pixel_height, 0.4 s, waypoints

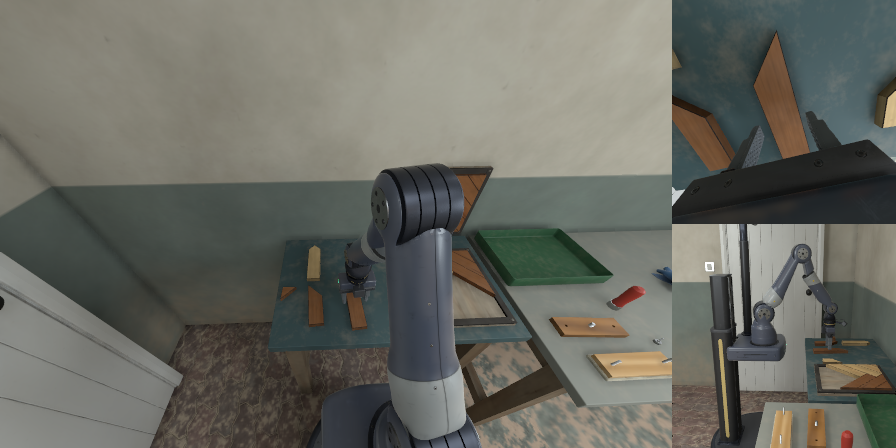R 65 691 405, 0 100 -1, 99 0 12, 63. Base. Camera 733, 0 66 75, 100 0 0

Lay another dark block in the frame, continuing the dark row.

R354299026 B500500500
